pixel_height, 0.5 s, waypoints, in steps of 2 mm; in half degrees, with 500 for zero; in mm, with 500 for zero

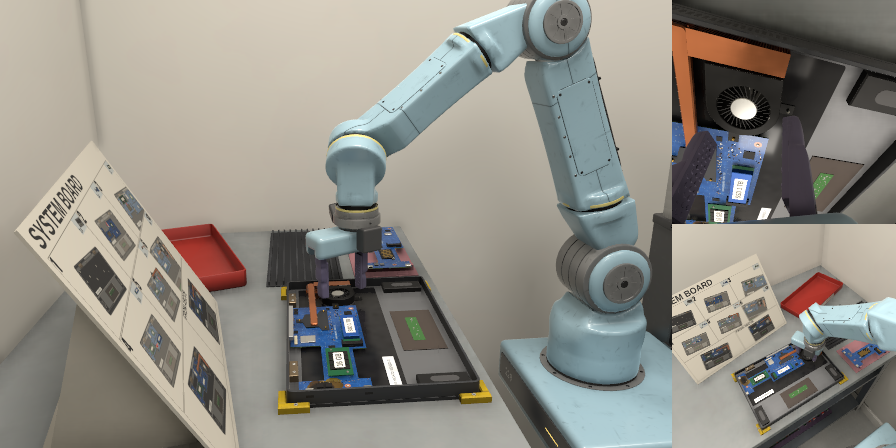R 27 357 862, 0 100 0, 86 0 52, 54. Camera 1257, 0 29 96, 100 2 0

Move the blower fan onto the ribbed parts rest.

R355287444500500500500
